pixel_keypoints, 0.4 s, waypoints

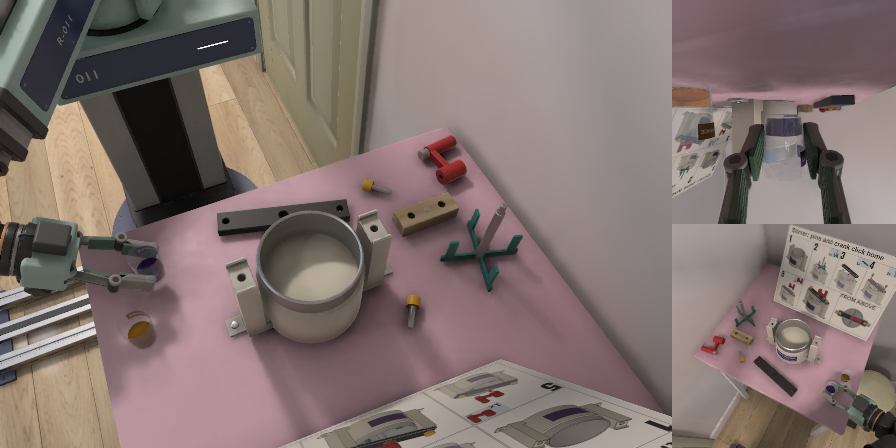R -249 55 680, 89 17 43, -11 -82 56, 36. Camera 1479, 3 -55 -84

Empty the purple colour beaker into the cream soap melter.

R215491367331539369332495384
